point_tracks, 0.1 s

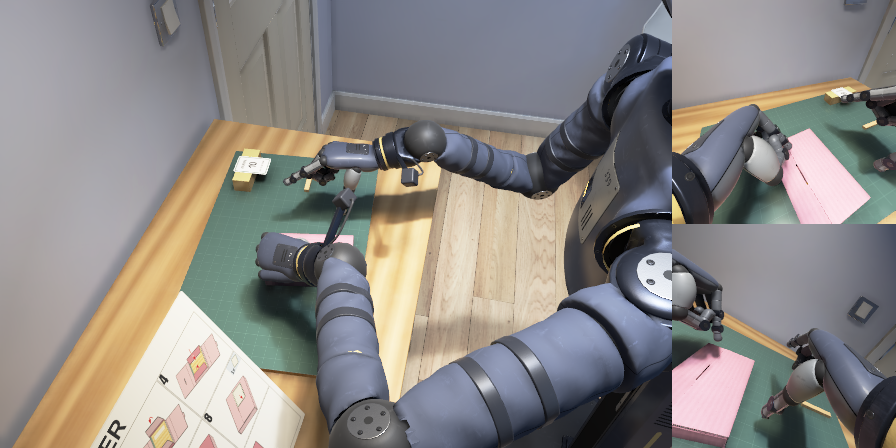R -37 -53 1104, -53 66 53, -85 -45 -28, 72, tips 15 -12 123, 15 106 124, 6 44 74, -10 40 66, -22 39 60. L -83 47 1031, 4 12 99, 97 23 -7, 0, tips 21 -44 80, 17 -48 125, 6 -44 75, -10 -40 66, -23 -38 60. Base. Camera 872, -1 -68 -73
0: (350.2, 146.8, 1.040)
1: (336.2, 205.5, 1.117)
2: (293.7, 182.6, 1.091)
3: (0.015, -0.012, 0.123)
4: (0.015, 0.106, 0.124)
5: (0.006, 0.044, 0.074)
6: (-0.010, 0.040, 0.066)
7: (-0.022, 0.039, 0.060)
10: (277.2, 244.4, 0.912)
11: (292.4, 251.8, 1.030)
12: (281.3, 249.1, 1.032)
13: (0.021, -0.044, 0.080)
14: (0.017, -0.048, 0.125)
15: (0.006, -0.044, 0.075)
16: (-0.010, -0.040, 0.066)
17: (-0.023, -0.038, 0.060)
base: (0.000, 0.000, 0.000)

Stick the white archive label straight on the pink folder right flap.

0: (352.4, 145.3, 1.045)
1: (334.0, 201.4, 1.121)
2: (298.7, 181.7, 1.099)
3: (0.015, 0.000, 0.125)
4: (0.015, 0.095, 0.126)
5: (0.006, 0.043, 0.074)
7: (-0.021, 0.039, 0.060)
10: (277.2, 244.4, 0.912)
11: (292.4, 251.9, 1.030)
12: (281.2, 249.2, 1.032)
14: (0.017, -0.049, 0.125)
15: (0.006, -0.044, 0.074)
17: (-0.022, -0.039, 0.060)
